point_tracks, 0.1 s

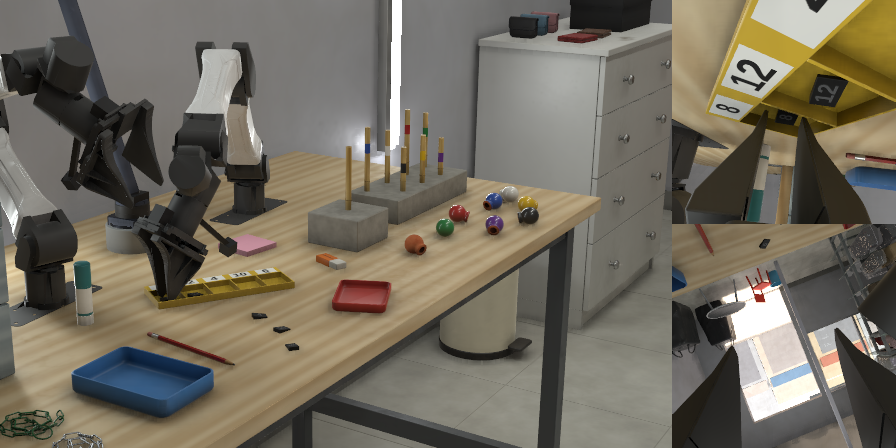R -284 -50 1636, 81 58 -10, 42 -45 78, 75. L -267 108 1783, -44 89 -16, 69 22 -69, 25. Camera 635, 0 -96 -29
0: (76.4, 141.8, 1.648)
1: (122.1, 203.3, 1.599)
2: (158.6, 175.4, 1.674)
10: (201.8, 224.1, 1.802)
11: (175.9, 294.6, 1.768)
12: (159.3, 287.3, 1.799)

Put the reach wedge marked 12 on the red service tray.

0: (76.5, 141.9, 1.648)
1: (122.2, 203.4, 1.599)
2: (158.6, 175.5, 1.674)
10: (203.3, 216.8, 1.804)
11: (178.7, 287.6, 1.771)
12: (161.6, 280.4, 1.801)
